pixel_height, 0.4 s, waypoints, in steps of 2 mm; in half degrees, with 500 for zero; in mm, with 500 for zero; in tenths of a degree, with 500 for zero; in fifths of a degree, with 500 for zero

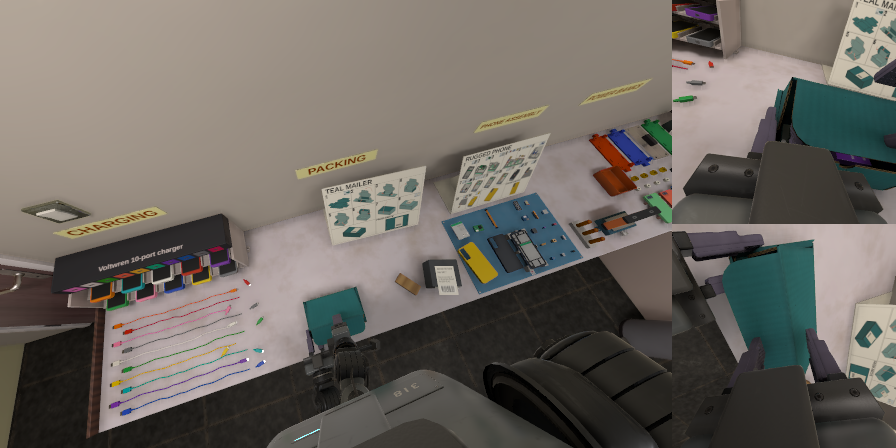R 11 836 -49, -11 91 39, -26 -41 87, 56. L -84 900 -71, -29 24 93, 95 -3 31, 22. Base. Head -20 69. Camera 1848, 0 93 36, 100 0 0

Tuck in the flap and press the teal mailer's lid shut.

R338325506500500500499 L313342475500502501500 B500500500
